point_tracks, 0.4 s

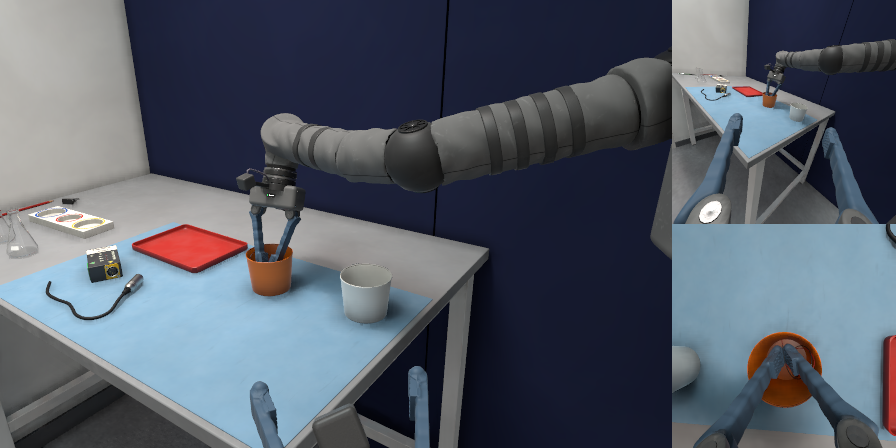R -131 86 950, -14 99 1, -91 -13 39, 0. L 4 151 435, -11 -28 95, 99 -7 9, 124. Camera 464, -1 -93 -36
0: (275.0, 205.6, 0.949)
1: (271.0, 268.4, 0.946)
2: (262.1, 266.7, 0.954)
10: (361.3, 508.1, 0.321)
11: (419.5, 386.4, 0.442)
12: (257.1, 402.7, 0.429)

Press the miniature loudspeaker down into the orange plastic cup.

0: (275.0, 204.9, 0.949)
1: (274.2, 268.3, 0.943)
2: (258.9, 265.4, 0.957)
